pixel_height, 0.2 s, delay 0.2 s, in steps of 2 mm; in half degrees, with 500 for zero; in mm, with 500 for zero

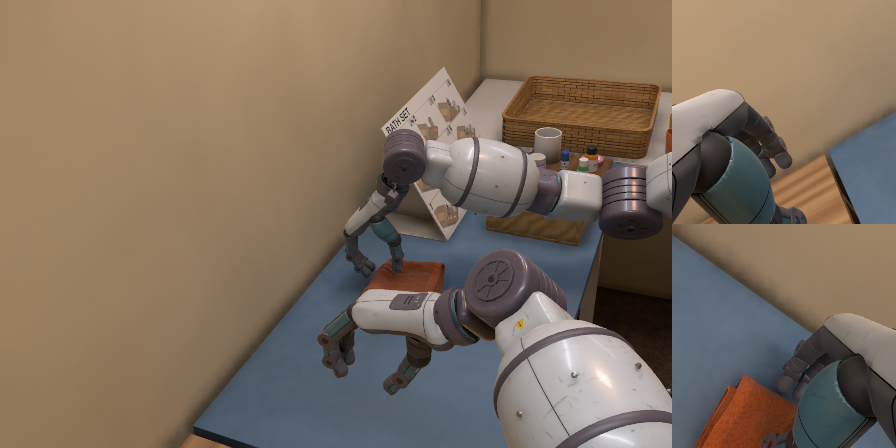R 25 837 1248, 25 96 -11, -88 27 39, 47, tips 22 24 153, 30 92 154, 6 91 154. L -8 639 715, -31 94 13, 86 34 -38, 46, tips 21 -25 153, 30 -91 155, 6 -91 154. Camera 1693, -4 50 86, 100 8 0

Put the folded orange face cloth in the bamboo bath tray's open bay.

R380257437503500507499t500500500i500500500m500500500 L369368527500500500501t500500500i500500500m500500500
